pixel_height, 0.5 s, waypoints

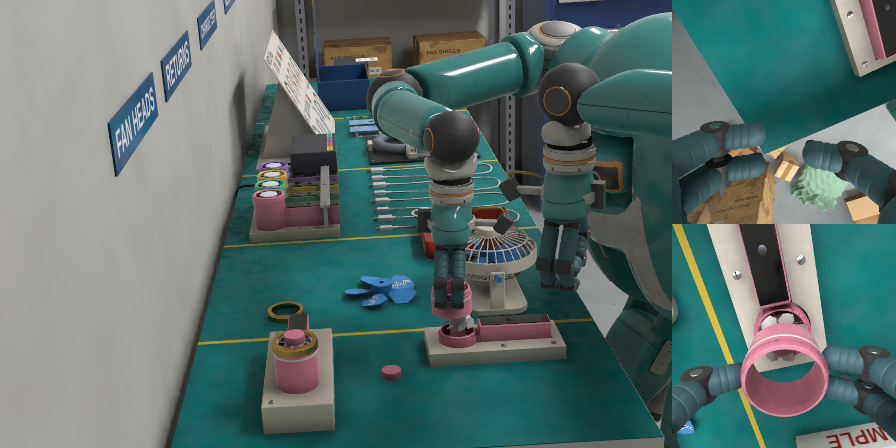R 127 579 1242, -3 100 -2, -15 -2 -99, 49, tips 0 -34 133, 12 32 131, -12 32 132. L 255 492 1085, 1 100 0, 48 0 88, 24, tips 0 21 129, 12 -20 131, -12 -20 131. Base. Camera 661, -2 34 94, 100 6 0

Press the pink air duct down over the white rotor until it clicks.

R455307068500500500485t500508497i500493498m500494498 L567281169500500500499t500500500i500500500m500500500
